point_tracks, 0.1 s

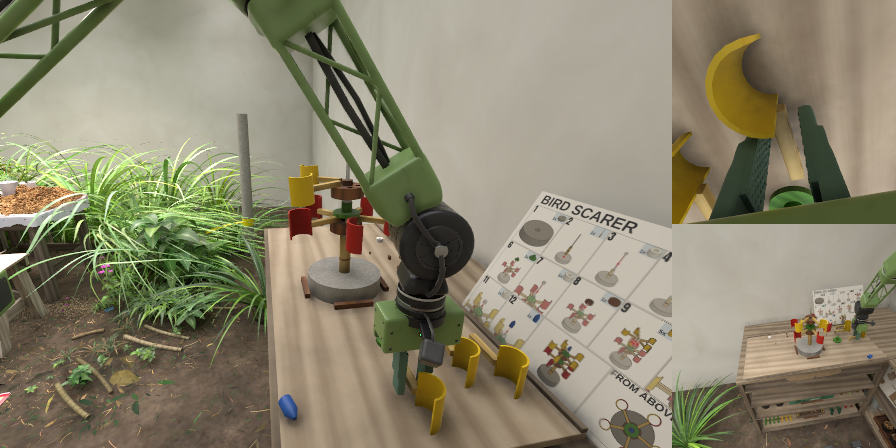R 109 242 500, -2 95 32, -98 4 -20, 26. Base. Camera 413, 3 -95 -32
0: (417.1, 317.5, 0.462)
1: (423.4, 385.5, 0.505)
2: (394.3, 389.9, 0.496)
base: (0.000, 0.000, 0.000)

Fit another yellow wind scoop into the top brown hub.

0: (417.1, 317.5, 0.462)
1: (415.3, 386.7, 0.502)
2: (402.6, 388.6, 0.498)
